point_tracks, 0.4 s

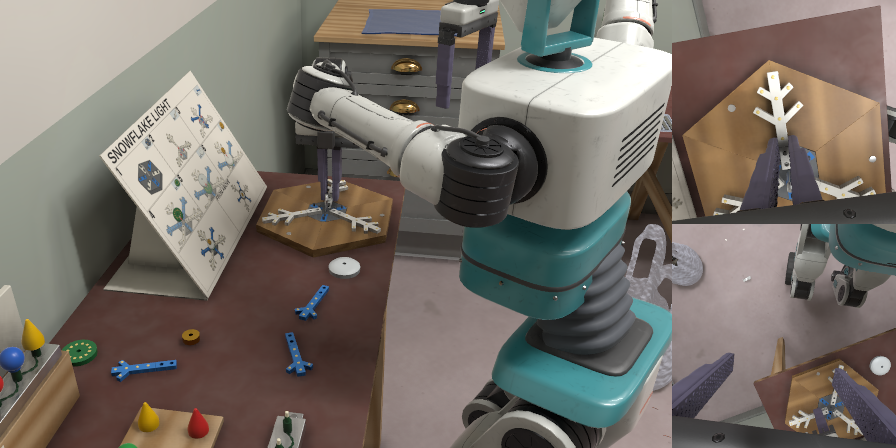R 239 -252 1326, 0 86 51, -63 39 -67, 128. L -12 -64 1471, 0 86 51, 98 9 -16, 13. Base. Camera 1529, 0 -86 -51
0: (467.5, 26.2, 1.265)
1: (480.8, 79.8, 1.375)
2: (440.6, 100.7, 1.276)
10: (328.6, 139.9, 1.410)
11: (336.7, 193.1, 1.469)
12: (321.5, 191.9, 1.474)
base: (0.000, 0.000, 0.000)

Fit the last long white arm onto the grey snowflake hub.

10: (328.5, 142.4, 1.413)
11: (340.2, 195.8, 1.470)
12: (318.0, 193.9, 1.478)
